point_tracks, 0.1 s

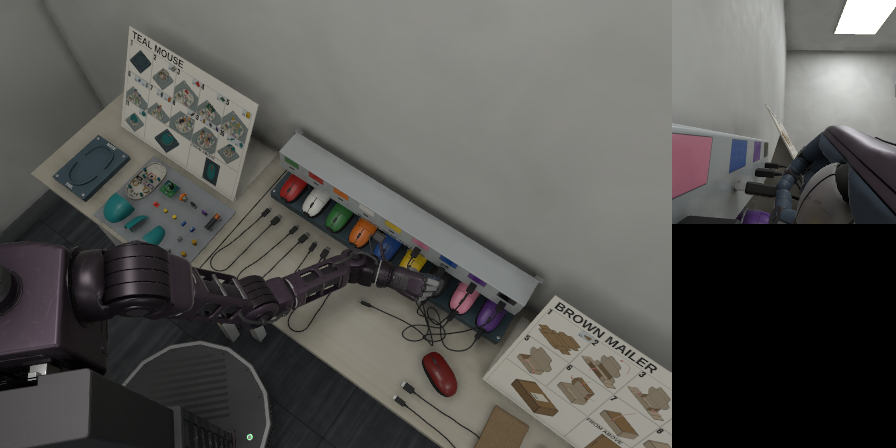R 236 128 1231, 86 9 50, 45 31 -84, 0, tips 13 35 91, 16 42 92, 5 38 54, -9 36 48, -18 34 44. Base. Camera 1293, 2 -43 -90
0: (396.1, 277.3, 1.172)
1: (435.7, 277.5, 1.240)
2: (441.1, 281.0, 1.223)
3: (0.013, 0.035, 0.091)
4: (0.016, 0.042, 0.092)
5: (0.005, 0.038, 0.054)
6: (-0.009, 0.036, 0.048)
7: (-0.018, 0.034, 0.044)
base: (0.000, 0.000, 0.000)

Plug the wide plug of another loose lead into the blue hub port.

0: (396.9, 277.8, 1.171)
1: (436.6, 278.0, 1.239)
2: (442.0, 281.5, 1.222)
3: (0.015, 0.039, 0.089)
4: (0.017, 0.038, 0.090)
5: (0.005, 0.038, 0.055)
6: (-0.009, 0.036, 0.049)
7: (-0.017, 0.034, 0.045)
